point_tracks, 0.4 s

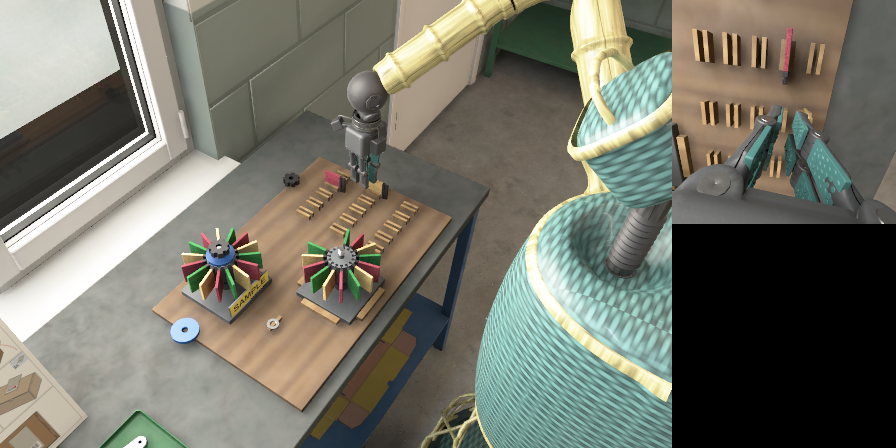R 66 -115 1420, 0 70 72, 71 -50 49, 15. Camera 1046, 0 -69 -73
0: (364.8, 133.5, 1.333)
1: (357.6, 177.6, 1.411)
2: (367.8, 170.8, 1.428)

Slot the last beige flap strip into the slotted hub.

0: (367.4, 127.3, 1.365)
1: (361.5, 171.3, 1.442)
2: (369.3, 163.5, 1.462)
